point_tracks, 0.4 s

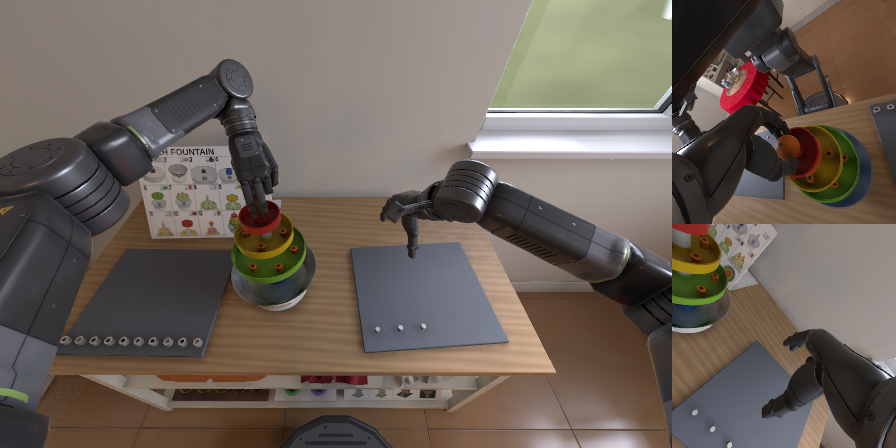R 139 21 601, 0 69 72, -34 -68 65, 96, tips 15 -11 123, 23 105 124, 6 105 126, -10 40 66, -21 39 60. L -169 -46 570, 1 69 72, -41 -66 63, 37, tips 16 -21 124, 24 -73 126, 6 -74 126, -10 -43 56, -22 -42 51. Base. Head 0 46. Camera 1460, 0 -69 -72
0: (408.1, 190.3, 0.515)
1: (411.2, 252.1, 0.563)
2: (385.4, 215.3, 0.639)
3: (0.015, -0.011, 0.123)
4: (0.023, 0.105, 0.124)
5: (0.006, 0.105, 0.126)
6: (-0.010, 0.040, 0.066)
7: (-0.021, 0.039, 0.060)
10: (240.0, 150.7, 0.483)
11: (252.0, 193.0, 0.588)
12: (258.0, 209.6, 0.552)
13: (0.016, -0.021, 0.124)
14: (0.024, -0.073, 0.126)
15: (0.006, -0.074, 0.126)
16: (-0.010, -0.043, 0.056)
17: (-0.022, -0.042, 0.051)
base: (0.000, 0.000, 0.000)
head: (-0.001, 0.803)

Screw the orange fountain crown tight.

0: (408.0, 190.2, 0.515)
1: (411.2, 251.9, 0.564)
2: (385.4, 215.1, 0.639)
6: (-0.010, 0.040, 0.065)
10: (240.6, 151.2, 0.484)
11: (247.2, 193.5, 0.588)
12: (263.5, 209.8, 0.553)
13: (0.015, -0.015, 0.124)
14: (0.024, -0.079, 0.126)
15: (0.006, -0.078, 0.126)
16: (-0.010, -0.041, 0.059)
17: (-0.021, -0.040, 0.054)
